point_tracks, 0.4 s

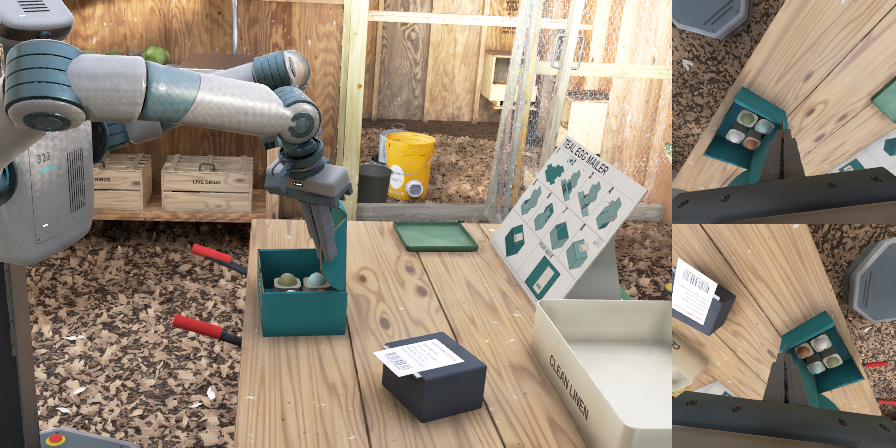R -15 45 1328, 19 79 58, -81 -20 55, 2. L -52 -45 1576, 26 96 12, 62 -26 74, 2. Base. Camera 1510, 5 -94 -33
0: (310.5, 191.1, 1.258)
1: (331.2, 251.7, 1.322)
2: (320.3, 248.7, 1.334)
10: (292.1, 140.7, 1.561)
11: (312.2, 198.6, 1.584)
12: (304.8, 201.3, 1.567)
base: (0.000, 0.000, 0.000)

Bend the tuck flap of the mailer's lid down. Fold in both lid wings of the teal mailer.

0: (296.1, 187.0, 1.280)
1: (321.6, 249.3, 1.332)
2: (313.5, 245.1, 1.350)
10: (283.1, 144.2, 1.534)
11: (305.9, 200.9, 1.569)
12: (301.2, 204.5, 1.548)
